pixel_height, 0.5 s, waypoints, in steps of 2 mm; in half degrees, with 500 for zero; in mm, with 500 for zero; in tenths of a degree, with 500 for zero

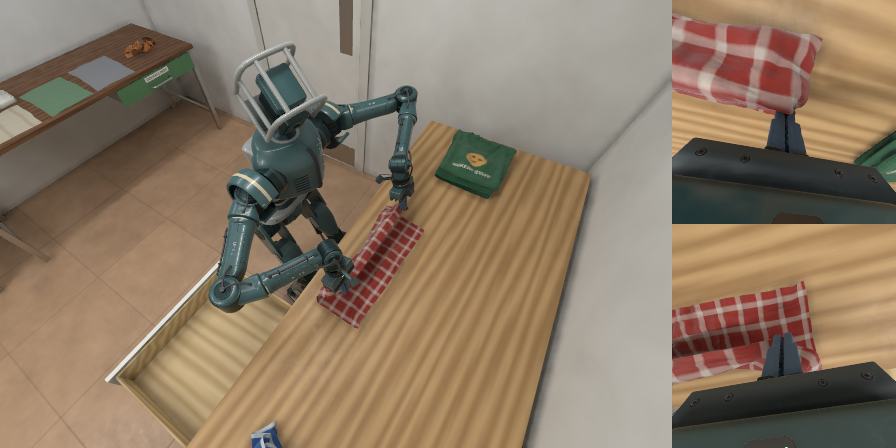R -5 971 410, 20 97 -14, -57 0 -83, 3. L 238 973 763, 20 97 -13, 56 0 83, 2. Base. Camera 1902, -3 82 57, 100 4 0

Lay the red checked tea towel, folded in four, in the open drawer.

R356306433511502516498 L413222433510502516499 B500500500
